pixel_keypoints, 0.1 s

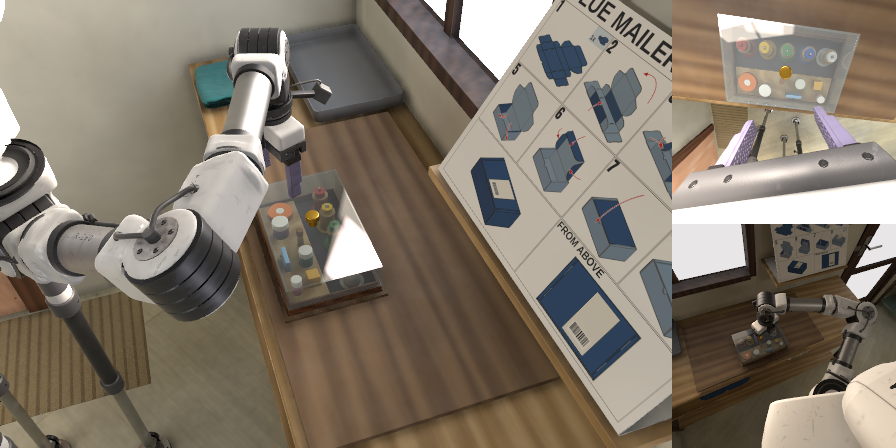R -93 -80 1005, 3 69 72, 61 56 -57, 80. Base. Camera 877, -3 -70 -71

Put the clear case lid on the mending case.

R433334499425403499459449499 B500500500
